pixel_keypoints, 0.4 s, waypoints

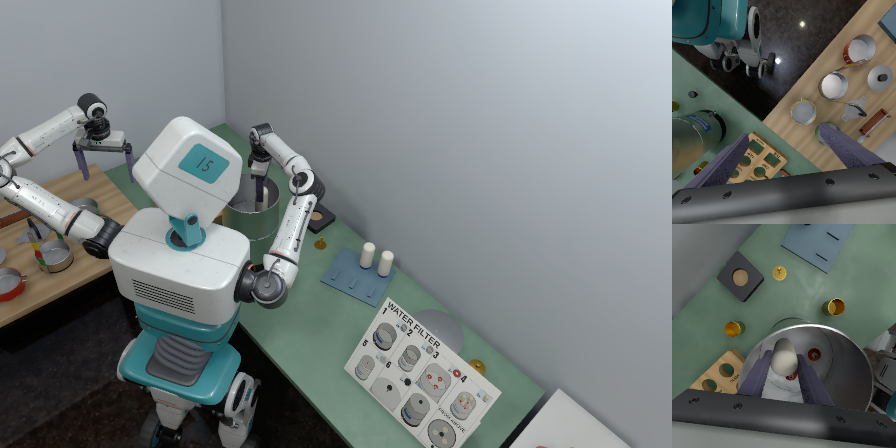R -262 -108 1887, -11 69 72, -12 71 -70, 44. L -708 -149 1675, -11 69 72, -99 -4 -12, 128. Base. Camera 1586, 11 -69 -72

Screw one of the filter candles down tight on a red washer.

R426416502427447500423462504 L267383501250426501299430501
